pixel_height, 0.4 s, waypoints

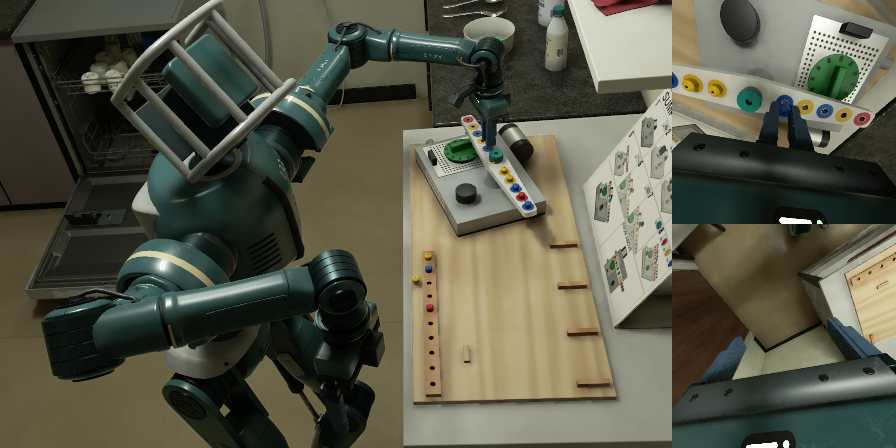R -88 897 671, 0 100 0, 36 0 93, 110. L 201 1094 1468, 1 100 0, -24 0 97, 13. Base. Camera 1236, -9 66 74, 99 13 0

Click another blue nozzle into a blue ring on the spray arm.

R355387338 L487140132500500501487 B500500500
